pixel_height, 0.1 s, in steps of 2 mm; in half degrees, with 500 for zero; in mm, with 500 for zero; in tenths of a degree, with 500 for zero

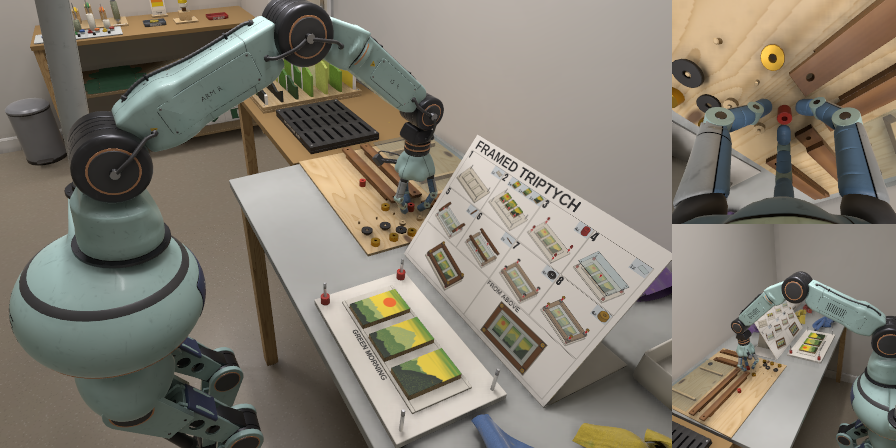R 183 653 974, 0 100 1, 71 0 71, 32, tips 0 -24 147, 21 12 146, -21 12 147. Base. Camera 1478, 0 59 81, 100 1 0

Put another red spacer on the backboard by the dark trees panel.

R410204413500500500493t500506500i496498500m505498500 B500500500
